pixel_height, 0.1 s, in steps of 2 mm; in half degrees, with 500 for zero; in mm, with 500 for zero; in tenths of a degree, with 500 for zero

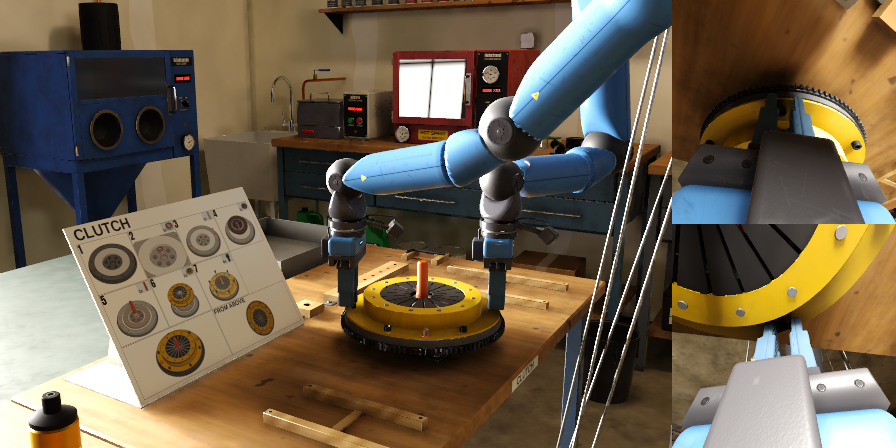R 288 441 1252, 0 100 0, 25 0 97, 18. L 17 440 1273, 0 100 0, 25 0 97, 18. Base. Camera 1343, 0 23 97, 100 1 0

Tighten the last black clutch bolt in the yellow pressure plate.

R495299450500441500500 L347298451501441500500 B500500500
